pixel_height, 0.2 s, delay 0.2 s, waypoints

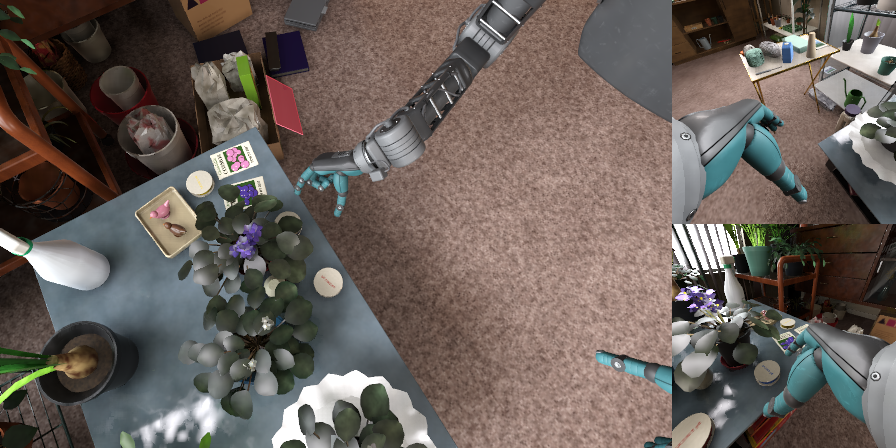R -50 759 327, -32 82 -48, -87 -5 49, 58, tips 15 -3 124, 15 96 126, 6 44 74, -10 40 66. L 354 527 -49, -41 91 -1, -35 -15 93, 96, tips 15 12 123, 21 -106 124, 4 -106 125, -13 -107 122. Base. Camera 857, -1 94 34, 100 2 0

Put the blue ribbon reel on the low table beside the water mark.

R300204047497520495499t500500500i500500500m500499500r500500501 L628403330 B500500500
